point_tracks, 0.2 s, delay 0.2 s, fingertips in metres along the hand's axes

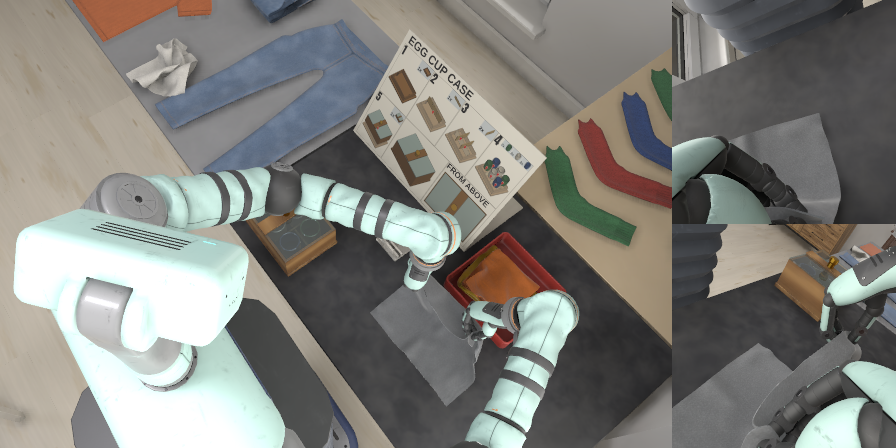R 268 214 1110, -6 65 75, -69 -57 44, 0, tips 16 36 103, 17 49 105, 3 47 104. L 165 90 1170, 20 -10 97, 27 -95 -15, 0, tips 13 -37 103, 18 -45 104, 3 -46 105. Base. Camera 1228, 0 -43 -90
0: (489.4, 299.0, 1.019)
1: (477.5, 336.8, 1.105)
2: (469.2, 330.0, 1.114)
3 thumb: (0.016, 0.036, 0.103)
4 index: (0.017, 0.049, 0.105)
5 middle: (0.003, 0.047, 0.104)
10: (411.6, 278.6, 1.053)
11: (417.4, 262.7, 1.168)
12: (414.6, 271.9, 1.171)
13 thumb: (0.013, -0.037, 0.103)
14 index: (0.018, -0.045, 0.104)
15 middle: (0.003, -0.046, 0.105)
base: (0.000, 0.000, 0.000)

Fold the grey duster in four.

0: (490.4, 298.1, 1.044)
1: (482.6, 333.5, 1.132)
2: (474.6, 326.9, 1.142)
3 thumb: (0.015, 0.049, 0.098)
4 index: (0.017, 0.038, 0.101)
5 middle: (0.003, 0.043, 0.102)
10: (415.9, 279.0, 1.080)
11: (422.8, 262.1, 1.194)
12: (420.1, 271.1, 1.198)
13 thumb: (0.015, -0.050, 0.097)
14 index: (0.017, -0.037, 0.101)
15 middle: (0.004, -0.042, 0.102)
